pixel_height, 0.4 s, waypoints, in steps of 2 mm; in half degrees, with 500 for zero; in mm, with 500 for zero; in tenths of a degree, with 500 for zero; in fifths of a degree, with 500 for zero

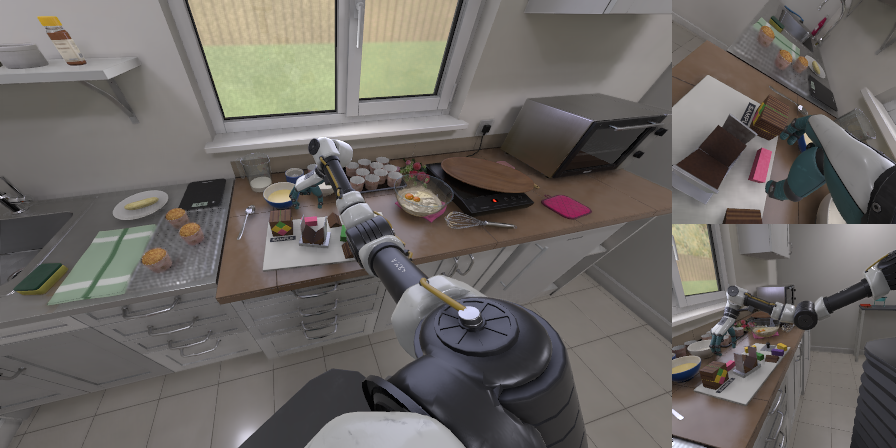R -99 509 632, 0 100 3, -100 0 6, 66, tips 15 6 124, 24 87 125, 6 87 125, -10 40 66, -21 39 60. Base. Head -40 43. Camera 1527, 0 69 72, 100 0 0

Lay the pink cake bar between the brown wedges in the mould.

R308215482507478500499t500500500i500501500m500500500r500500499l500500500 B500500500
